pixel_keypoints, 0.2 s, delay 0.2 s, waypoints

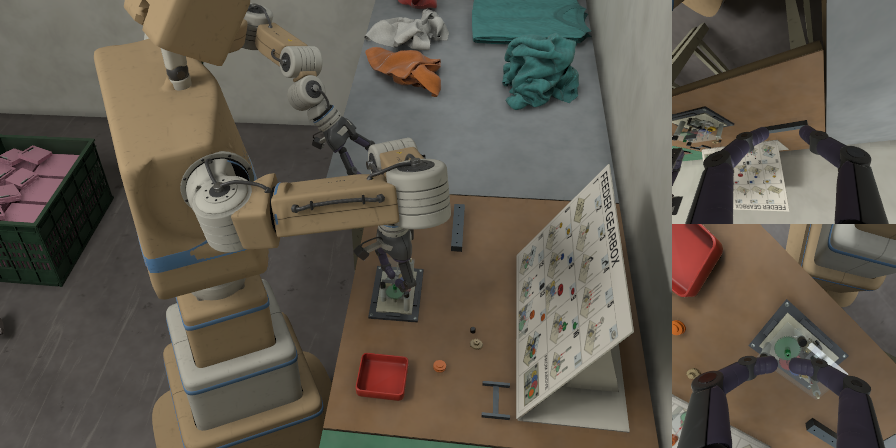R 119 116 1550, 7 74 67, -48 -56 67, 11, tips 0 -15 130, 0 13 130. L 84 -118 1764, 63 72 27, 43 -62 65, 35, tips 0 26 146, 0 -25 147. Base. Camera 1196, -7 -75 -66

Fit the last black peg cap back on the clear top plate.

R609556483616624486599616482t500497500i500504501 L502363500540414499532431501t500500500i500500500 B501500501
